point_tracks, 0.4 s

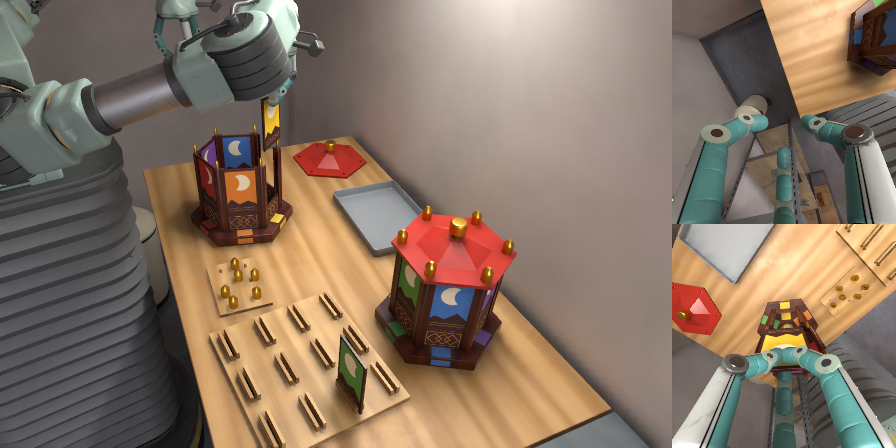R -123 -242 999, -8 80 60, -82 30 -50, 0, tips 0 -8 145, 6 1 145, -8 5 146. L -367 -408 1244, -4 80 60, 55 52 -66, 43, tips 0 30 147, 25 -15 147, -25 -15 147. Base. Camera 713, 4 -80 -60
0: (271.1, 34.4, 0.926)
1: (275.5, 96.7, 1.004)
2: (266.4, 98.5, 0.994)
3: (0.000, -0.008, 0.145)
4: (0.006, 0.001, 0.145)
5: (-0.008, 0.005, 0.146)
10: (174.9, 0.3, 1.173)
11: (186.8, 57.3, 1.223)
12: (177.3, 49.3, 1.265)
13: (0.000, 0.030, 0.147)
14: (0.025, -0.015, 0.147)
15: (-0.025, -0.015, 0.147)
base: (0.000, 0.000, 0.000)

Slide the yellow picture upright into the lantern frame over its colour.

0: (271.5, 40.2, 0.932)
1: (279.9, 100.6, 1.014)
2: (262.6, 104.3, 0.995)
3: (0.000, 0.011, 0.133)
4: (-0.018, -0.010, 0.126)
5: (0.018, -0.011, 0.126)
10: (175.0, 0.4, 1.172)
11: (186.8, 57.3, 1.223)
12: (177.4, 49.3, 1.265)
14: (0.026, -0.015, 0.147)
15: (-0.026, -0.015, 0.147)
